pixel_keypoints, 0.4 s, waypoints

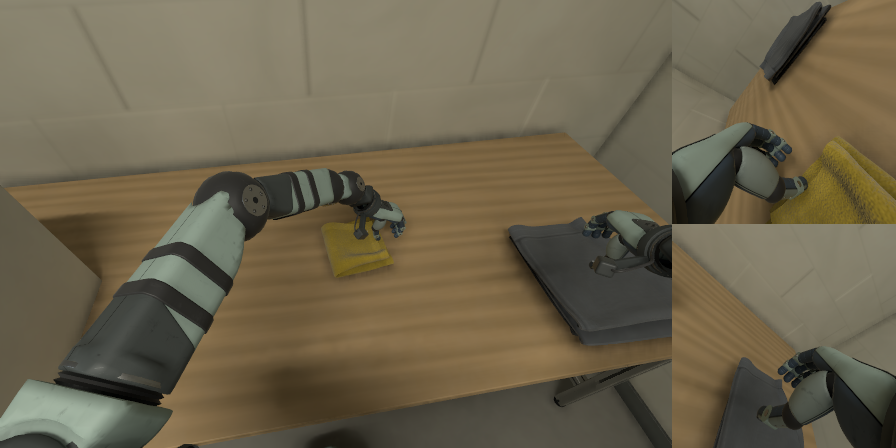R 430 39 529, 7 46 89, 24 -87 43, 45, tips 12 10 105, 18 68 105, 3 68 105, -11 69 102. L 127 27 789, 4 64 76, -96 23 -14, 33, tips 12 -17 105, 18 -62 105, 3 -62 105, -11 -63 102. Base. Head 14 49. Camera 653, 0 -66 -75

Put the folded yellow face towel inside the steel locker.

R813481500757562498753506502t500500500i500500500m500500500r500500500 L553453473539510477563501477t500505500i499496500m501495500r501496500
